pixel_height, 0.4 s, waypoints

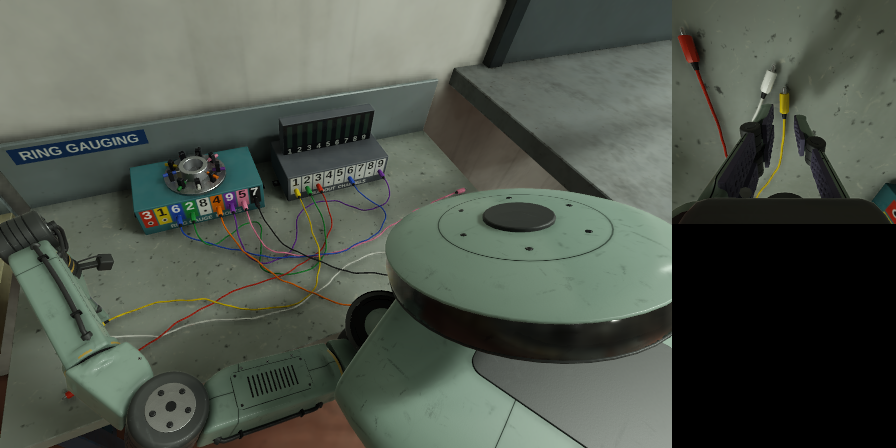R -445 730 349, 0 100 0, -58 0 81, 23. Base. Camera 792, 6 76 65, 100 -8 0

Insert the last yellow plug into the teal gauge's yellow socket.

R100318023500500500477 B500500500
